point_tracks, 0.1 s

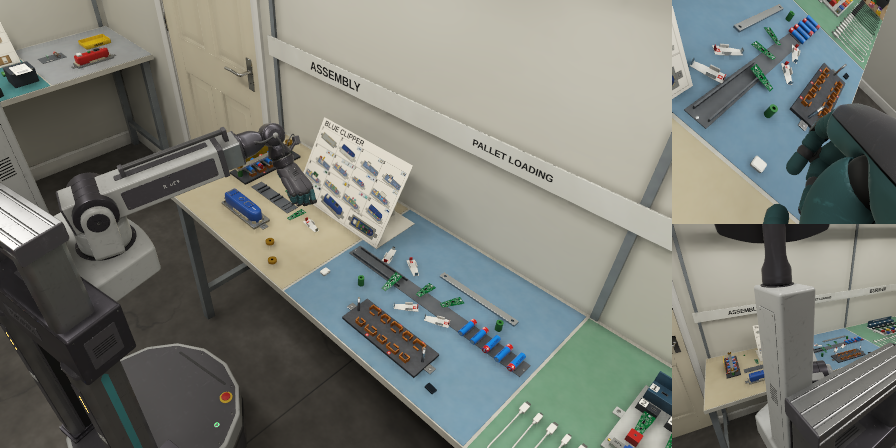R -108 -65 1684, -7 70 71, 73 52 -44, 12, tips 17 26 104, 17 70 105, 6 36 87, -9 31 78, -19 32 70. Base. Camera 2065, -1 -76 -65
0: (300.7, 171.7, 1.598)
1: (296.0, 199.0, 1.691)
2: (303.5, 204.4, 1.677)
3: (0.017, 0.026, 0.104)
4: (0.017, 0.070, 0.105)
5: (0.006, 0.036, 0.087)
6: (-0.009, 0.031, 0.078)
7: (-0.019, 0.032, 0.070)
base: (0.000, 0.000, 0.000)

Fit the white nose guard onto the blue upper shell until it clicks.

0: (305.5, 192.7, 1.578)
1: (304.6, 219.0, 1.673)
2: (312.0, 224.2, 1.657)
7: (-0.018, 0.032, 0.071)
